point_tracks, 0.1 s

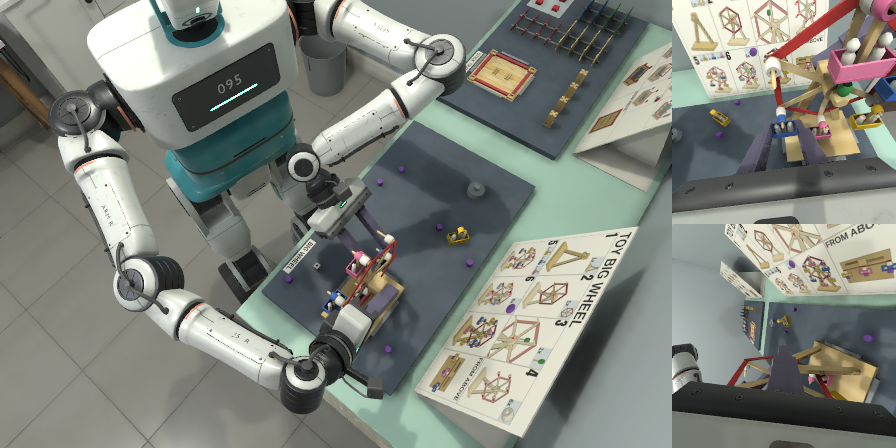R 99 128 815, 56 -39 73, -27 75 60, 0. L 90 68 923, 59 71 40, -62 71 -34, 43. Base. Camera 972, -5 -46 -89
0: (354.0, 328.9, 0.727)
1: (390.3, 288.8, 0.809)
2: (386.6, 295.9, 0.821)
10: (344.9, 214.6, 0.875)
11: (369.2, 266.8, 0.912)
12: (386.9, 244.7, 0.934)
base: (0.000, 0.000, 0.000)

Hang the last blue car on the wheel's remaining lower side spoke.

0: (354.0, 329.0, 0.727)
1: (390.3, 288.9, 0.809)
2: (386.6, 296.0, 0.821)
10: (344.9, 214.6, 0.875)
11: (367.0, 269.5, 0.910)
12: (389.0, 242.1, 0.936)
